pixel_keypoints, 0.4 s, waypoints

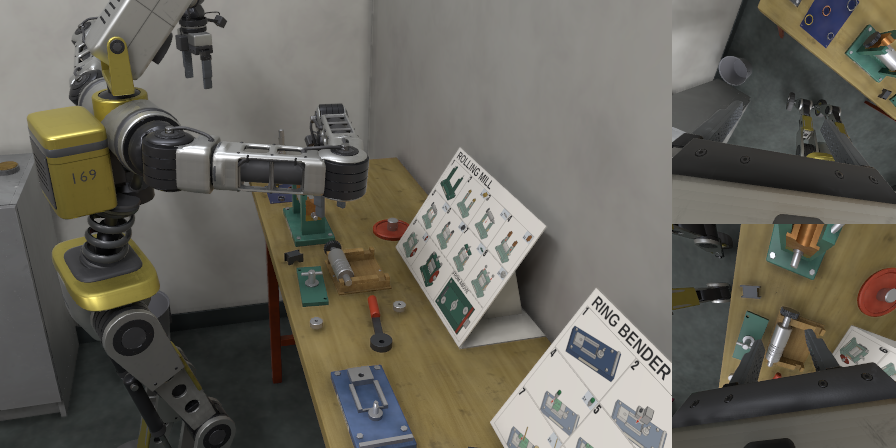R -12 -39 1514, -1 88 47, 70 -33 64, 57. L -356 -376 1730, -1 89 46, 55 39 -74, 110. Base. Camera 815, 1 -89 -46

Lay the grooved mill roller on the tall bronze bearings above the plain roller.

R502432484485510493517502477 B500500500
